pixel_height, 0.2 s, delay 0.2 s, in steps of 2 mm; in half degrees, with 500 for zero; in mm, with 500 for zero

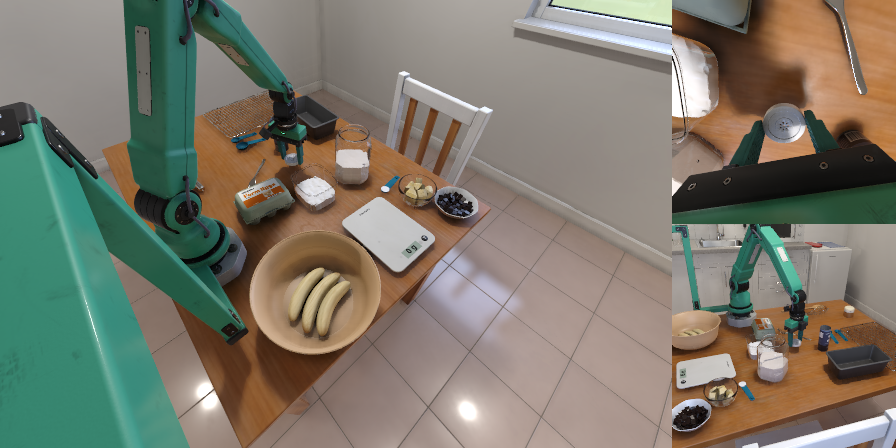R -151 531 708, 0 100 0, -91 0 42, 56. Camera 1330, 0 79 62, 100 0 0

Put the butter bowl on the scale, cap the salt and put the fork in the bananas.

R282123448499491500490
